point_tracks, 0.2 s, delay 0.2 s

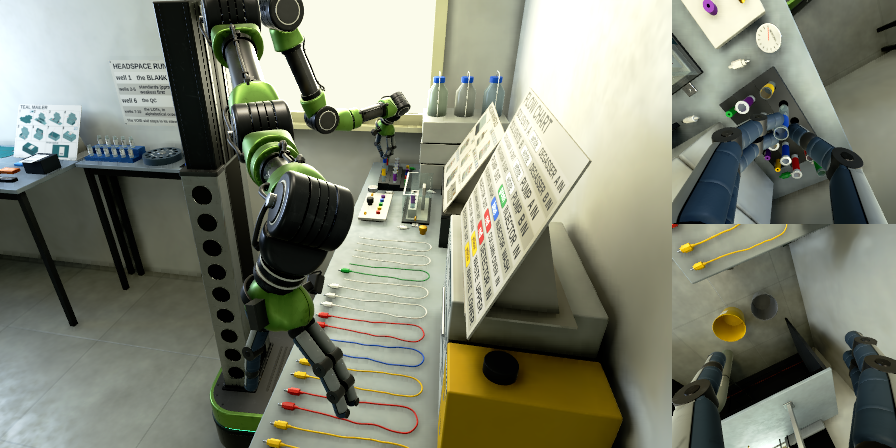R -51 206 541, 16 97 19, 85 -4 -53, 126, tips 0 -75 146, 12 74 147, -12 74 147. L 208 -300 1864, 3 88 47, -66 -33 67, 5, tips 0 12 146, 12 -9 147, -12 -11 147. Base. Camera 757, -3 -88 -47
0: (275.8, 298.1, 0.519)
1: (250.4, 379.2, 0.580)
2: (344.1, 398.2, 0.503)
3: (0.000, -0.075, 0.146)
4: (0.012, 0.074, 0.147)
5: (-0.012, 0.074, 0.147)
10: (384.0, 125.8, 1.808)
11: (381.3, 152.7, 1.872)
12: (385.6, 154.0, 1.856)
13: (0.000, 0.012, 0.146)
14: (0.012, -0.009, 0.147)
15: (-0.012, -0.011, 0.147)
base: (0.000, 0.000, 0.000)

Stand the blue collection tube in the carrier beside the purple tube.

0: (275.6, 298.3, 0.519)
1: (250.3, 379.5, 0.580)
2: (344.0, 398.4, 0.502)
10: (391.3, 112.2, 1.707)
11: (389.4, 141.1, 1.771)
12: (392.2, 142.4, 1.755)
13: (0.000, 0.005, 0.143)
14: (0.012, -0.003, 0.145)
15: (-0.012, -0.005, 0.144)
